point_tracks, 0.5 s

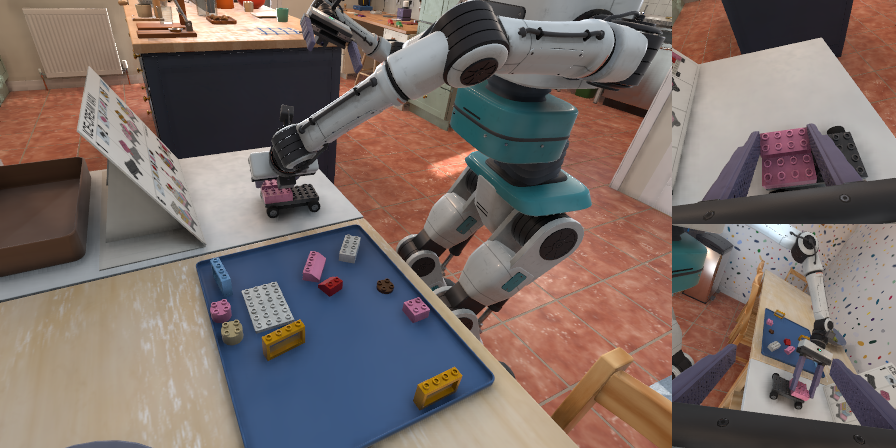R -2 -426 968, 15 80 -59, -85 -20 -49, 128. L -144 -102 890, -29 11 95, 94 -15 30, 62. Camera 1233, 5 -82 -57
0: (327.8, 31.1, 1.038)
1: (358.2, 66.6, 1.004)
2: (308.6, 42.2, 0.931)
10: (280.9, 166.2, 0.776)
11: (290.3, 177.2, 0.903)
12: (255.3, 181.3, 0.878)

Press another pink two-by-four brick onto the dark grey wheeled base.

10: (280.6, 168.1, 0.777)
11: (288.5, 178.7, 0.902)
12: (257.8, 182.4, 0.881)
